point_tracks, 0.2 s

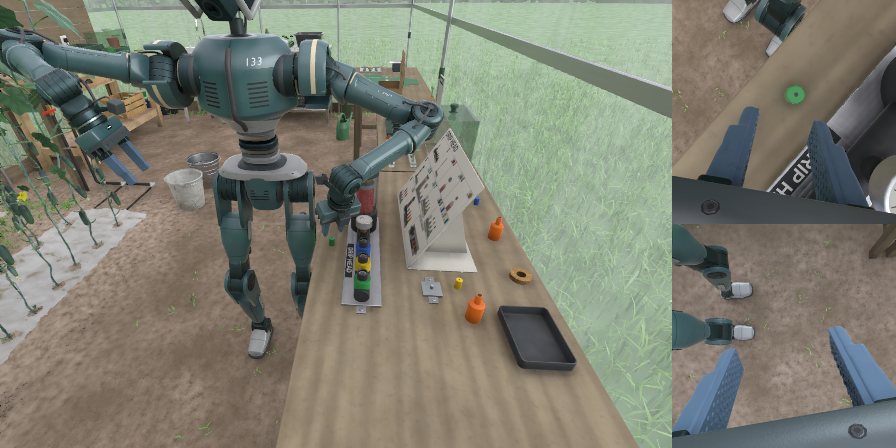R -463 -121 800, 44 72 53, 9 55 -83, 66. L -9 15 987, -15 57 81, 91 -24 34, 38. Base. Camera 648, -1 -83 -56
0: (94.1, 126.0, 0.737)
1: (142.9, 163.5, 0.836)
2: (128.5, 179.4, 0.765)
10: (338.5, 202.4, 0.890)
11: (340.9, 225.9, 0.997)
12: (322.5, 231.0, 0.977)
base: (0.000, 0.000, 0.000)

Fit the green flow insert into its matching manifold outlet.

0: (94.0, 125.9, 0.737)
1: (142.7, 163.5, 0.836)
2: (128.3, 179.3, 0.765)
10: (333.6, 204.2, 0.907)
11: (340.5, 226.6, 1.014)
12: (321.0, 229.1, 1.004)
